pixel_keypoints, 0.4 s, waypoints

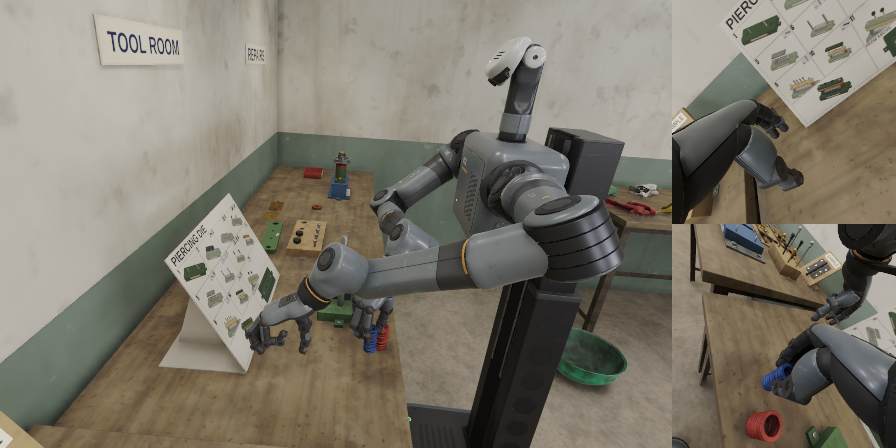R 81 241 874, -6 92 38, -76 20 -61, 20, tips 17 28 123, 25 62 125, 6 65 124, -13 41 61. L -107 240 776, -6 93 37, 100 8 -3, 65, tips 17 -6 123, 27 -87 125, 6 -87 125, -13 -40 66. Base. Camera 633, 6 -92 -38

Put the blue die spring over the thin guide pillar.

R532522526532591517524595532t502519495i499490497m500491497r500501497 L446601501t500500500i500500500m500499499r500500500 B500500500
